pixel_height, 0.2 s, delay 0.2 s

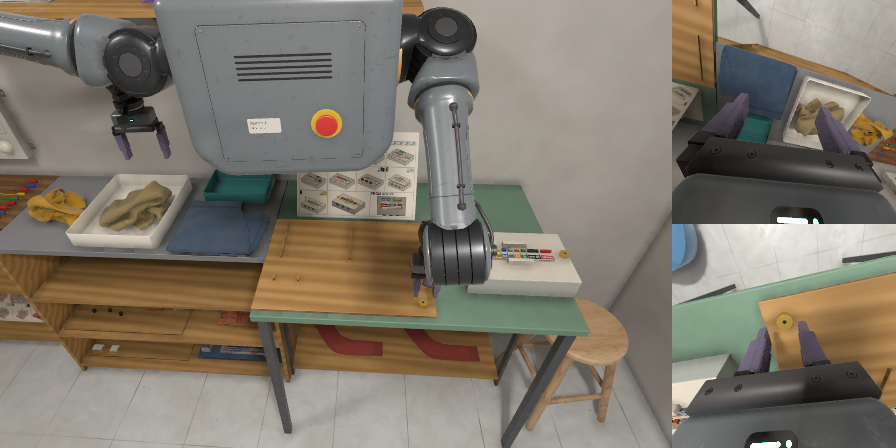R 221 857 731, 0 100 1, -100 0 9, 40. L -522 549 966, 0 100 0, -100 0 -2, 94. Base. Camera 926, -2 64 77, 100 3 0

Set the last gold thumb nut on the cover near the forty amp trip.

R424290068501499500500 L147152378 B500500500
